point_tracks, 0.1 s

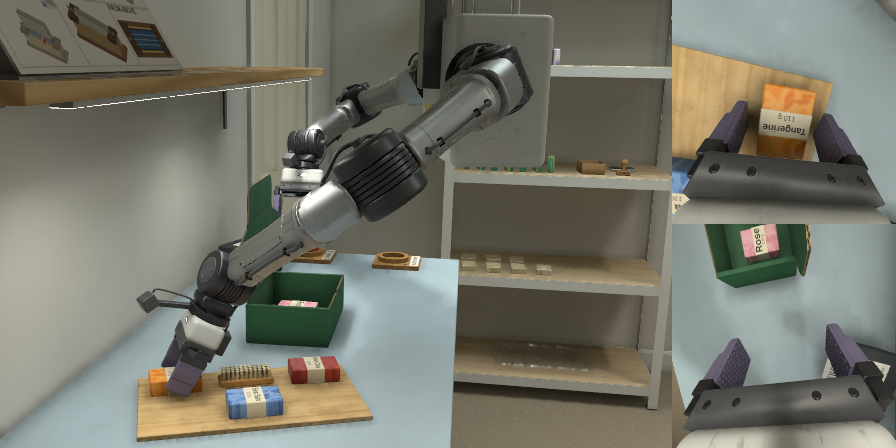R -82 -21 1784, -8 95 -30, -99 -4 12, 94. L -251 238 1237, -47 88 5, -28 -20 94, 82. Base. Camera 524, 2 -98 -21
0: (303.8, 164.9, 1.820)
1: (323.6, 214.7, 1.777)
2: (274.4, 212.5, 1.791)
10: (211.0, 306.7, 1.230)
11: (173.7, 361.4, 1.285)
12: (179.2, 386.0, 1.189)
base: (0.000, 0.000, 0.000)

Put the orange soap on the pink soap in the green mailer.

10: (211.0, 306.0, 1.231)
11: (174.5, 365.3, 1.266)
12: (178.2, 380.2, 1.208)
